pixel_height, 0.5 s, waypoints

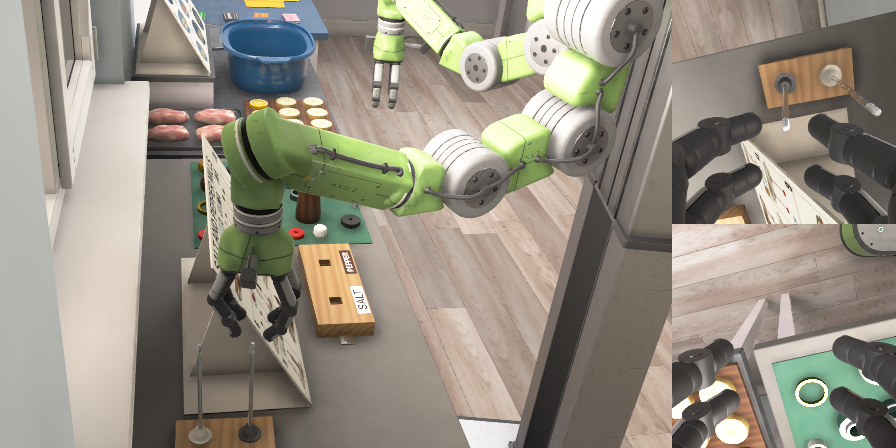R 163 699 1748, 0 100 0, -4 0 -100, 60, tips 18 -38 146, 18 38 147, -18 38 147, -18 -38 147. L -55 667 850, 0 100 0, -100 0 7, 28, tips 18 22 146, 18 -22 146, -18 -22 146, -18 22 146. Base. Camera 887, 4 51 86, 100 -8 0

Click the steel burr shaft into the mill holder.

R383094189500500500501t500500500i500500500m500500500r500500500 L253373118500500500501t500500500i500500500m500500500r500500500 B500500500
